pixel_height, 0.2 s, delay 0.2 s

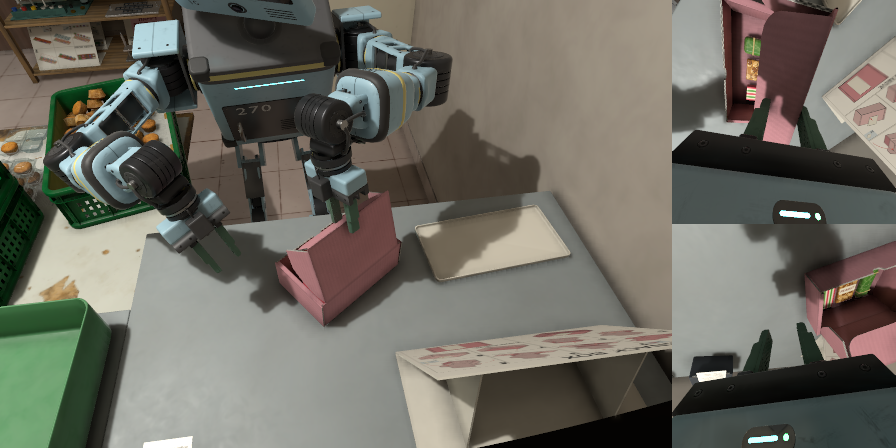R -222 647 471, 40 89 -20, 72 -17 67, 36. L 2 610 526, 15 97 -17, 66 -23 -72, 38. Base. Camera 808, -2 76 65, 100 2 0

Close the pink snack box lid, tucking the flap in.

R224257161 L337224169499501499497 B500500500
